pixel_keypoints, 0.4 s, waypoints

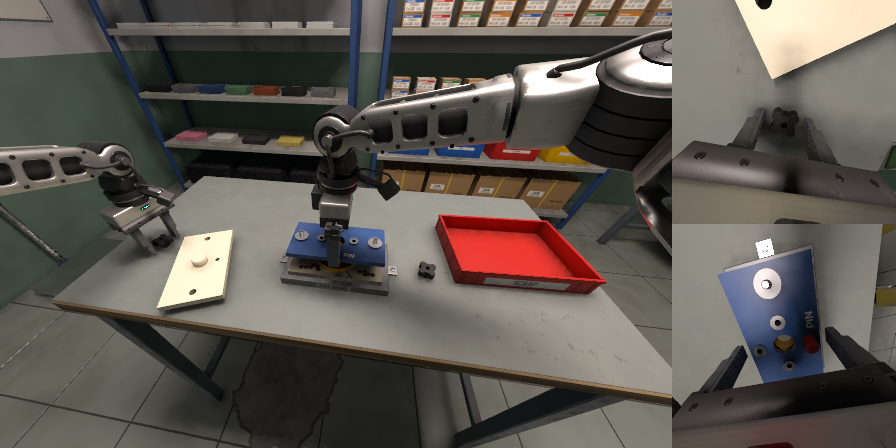R 4 29 453, 0 77 64, -14 64 -76, 110. L -423 40 546, 0 76 65, -39 60 -71, 52. Base. Head 1 40. Camera 399, 0 -76 -64

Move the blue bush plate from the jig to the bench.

R502445507503504463498542557 L287426417303509435333486424 B500500500
